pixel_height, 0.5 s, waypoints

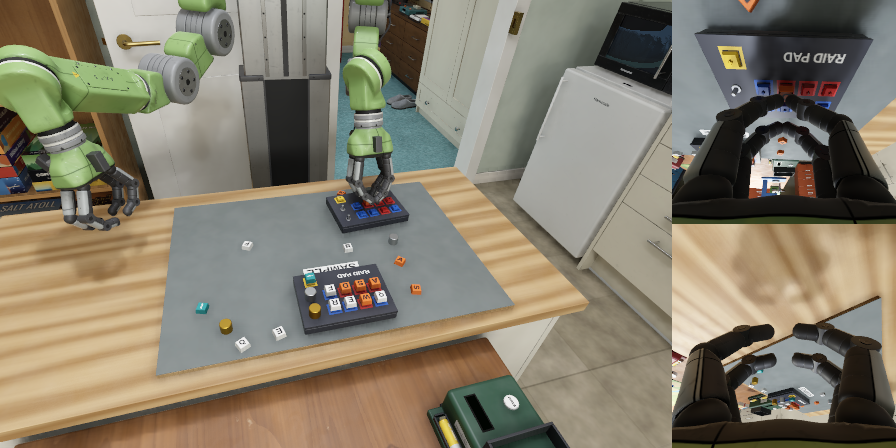R -380 450 546, 23 97 -6, 27 -1 96, 17, tips 18 -17 131, 18 17 131, -18 16 131, -18 -17 131. L 99 479 698, 11 95 -31, 94 0 33, 1, tips 18 9 146, 18 -8 146, -18 -7 146, -18 4 146. Base. Camera 546, 3 63 78, 100 -4 0

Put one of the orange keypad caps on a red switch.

R115220096500500500499t500500500i500500500m500500500r500500500 L369200048500500500499t500483492i500524487m500525486r500475485 B500500500
